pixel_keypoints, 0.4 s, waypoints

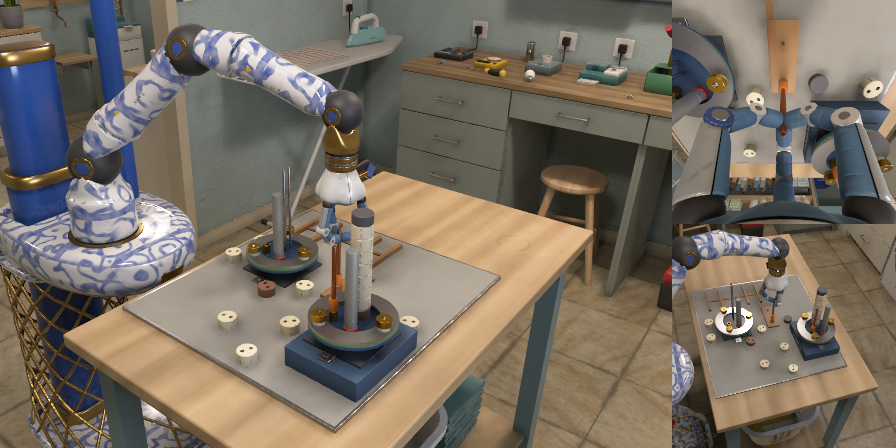R 7 32 1225, -2 90 44, 38 42 -83, 3, tips 0 -10 132, 7 4 132, -8 5 132. Base. Camera 1538, 1 -90 -45

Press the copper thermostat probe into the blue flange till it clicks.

R504426495500509497506519493t500515489i482490483m520489482 B500500500
